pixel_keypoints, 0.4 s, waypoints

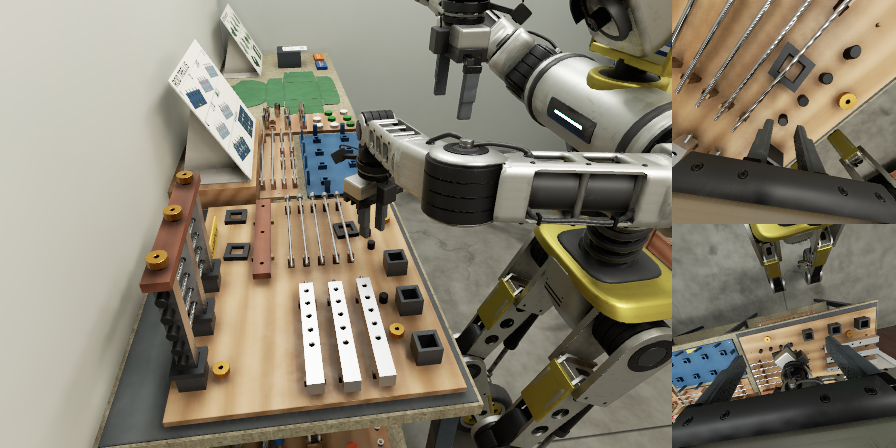R 195 -211 736, 1 82 57, 12 56 -82, 110. L 72 7 869, 1 82 57, 80 -35 49, 30. Base. Camera 1419, -1 -82 -57

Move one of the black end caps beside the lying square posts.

R625198500 L536450522543519521525532522
